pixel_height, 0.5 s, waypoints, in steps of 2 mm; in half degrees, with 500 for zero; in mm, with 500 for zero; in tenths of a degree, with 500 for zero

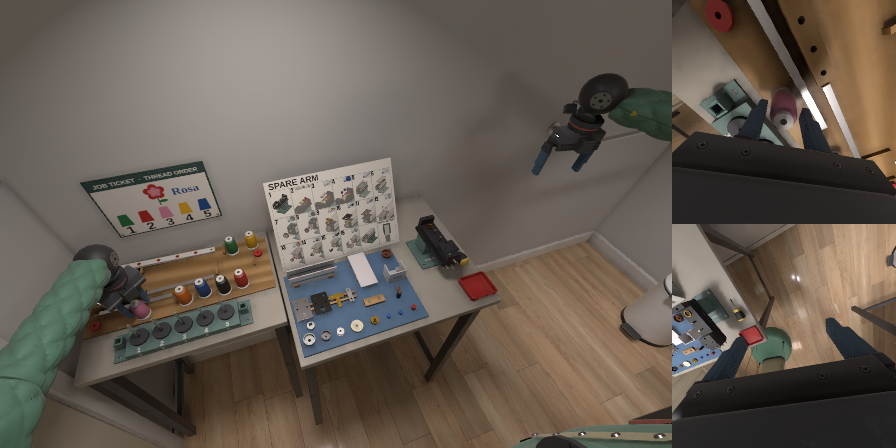R 612 533 716, 0 100 0, 99 0 13, 110. L -568 817 450, 0 100 0, 44 0 90, 45. Base. Camera 1722, 0 73 69, 100 0 0

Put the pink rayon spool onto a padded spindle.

R556167595500500500500 L136305452499500499484 B500500500
